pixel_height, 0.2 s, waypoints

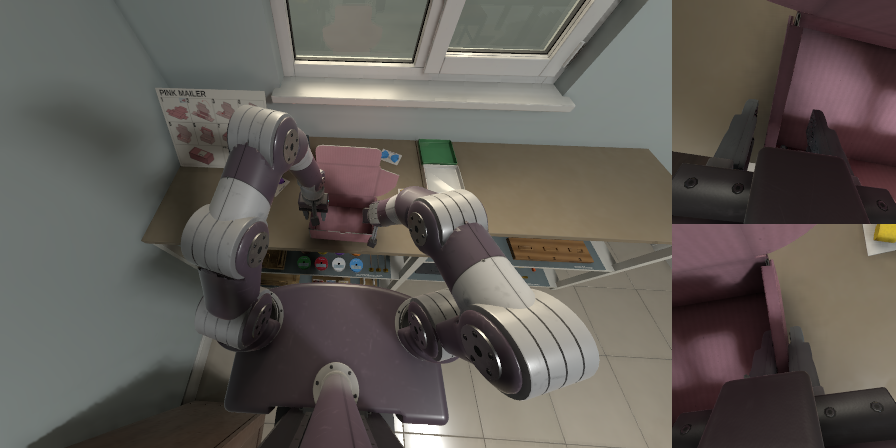R 143 713 427, 8 88 47, 100 -5 -8, 14. L -75 701 429, -3 100 7, 100 4 -7, 50. Base. Camera 753, 0 87 49, 100 0 0

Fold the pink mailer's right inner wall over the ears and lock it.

R374217040500500498494 L314215052 B500500500
